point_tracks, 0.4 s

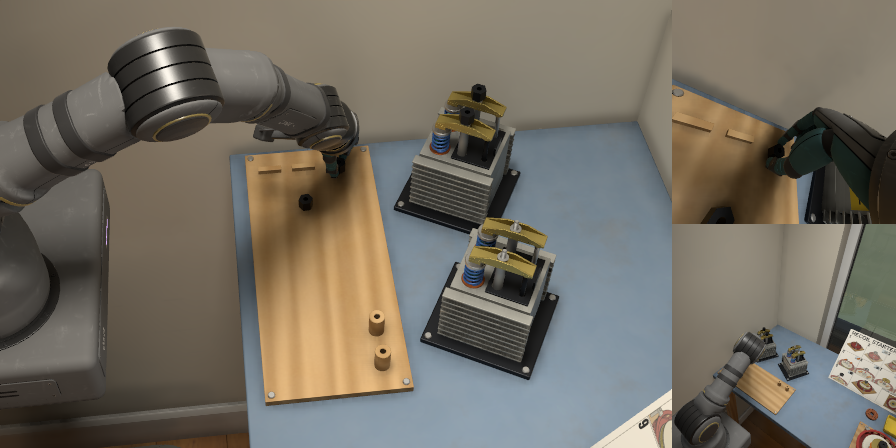R 4 -85 1444, 0 64 77, 36 -72 60, 12, tips 13 22 105, 13 57 105, 5 36 62. Base. Camera 1071, 0 -64 -77
0: (337.9, 97.4, 1.352)
1: (333.7, 169.1, 1.435)
2: (341.9, 153.6, 1.454)
3: (0.013, 0.022, 0.105)
4: (0.013, 0.057, 0.105)
5: (0.005, 0.036, 0.062)
base: (0.000, 0.000, 0.000)

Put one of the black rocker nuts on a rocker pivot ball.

0: (337.9, 97.4, 1.352)
1: (335.1, 166.5, 1.438)
2: (340.5, 156.1, 1.450)
3: (0.013, 0.028, 0.105)
4: (0.013, 0.051, 0.105)
5: (0.005, 0.036, 0.063)
